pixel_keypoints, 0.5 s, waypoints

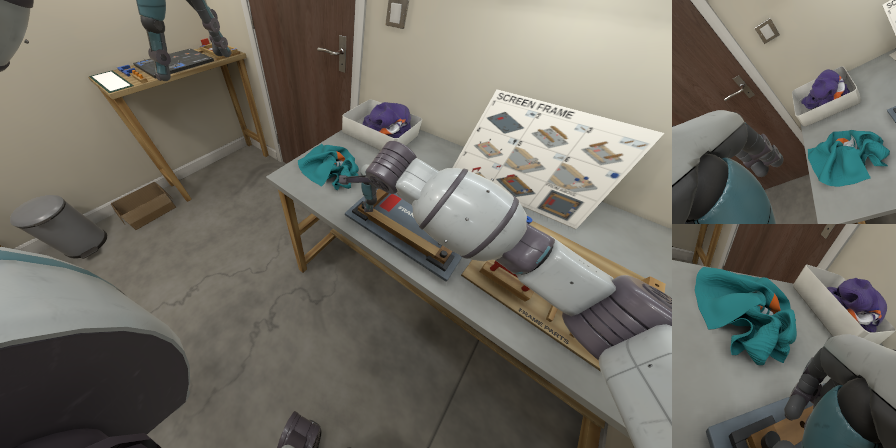R 98 -72 738, 0 62 79, 4 -79 61, 12, tips 24 35 133, 26 81 135, 9 54 92. L -270 -317 448, 0 62 79, -46 70 -55, 119, tips 21 13 152, 30 -130 154, 6 -130 154. Base. Camera 601, 0 -62 -78

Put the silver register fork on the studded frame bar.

R535419500531489456529442542t498453520i507546520m500570563 L321125500 B500500500
